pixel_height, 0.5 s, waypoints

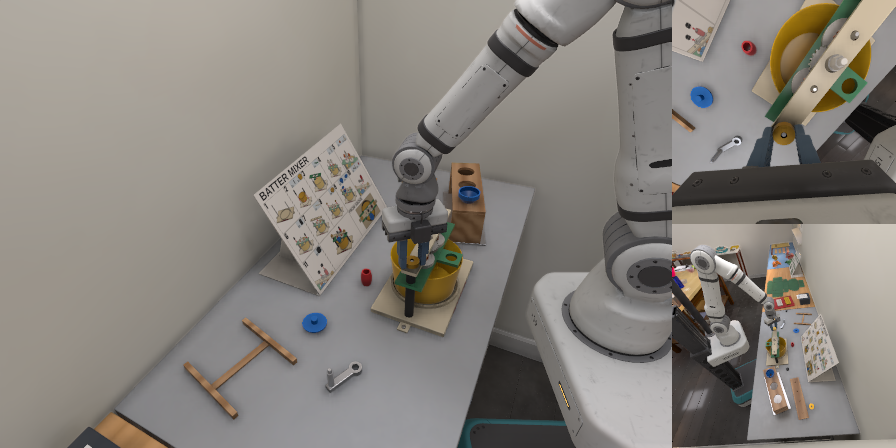R 113 567 628, 0 100 -1, 98 0 19, 28. Base. Camera 741, -4 60 80, 100 7 0

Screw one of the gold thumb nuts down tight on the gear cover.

R411259174500630500472
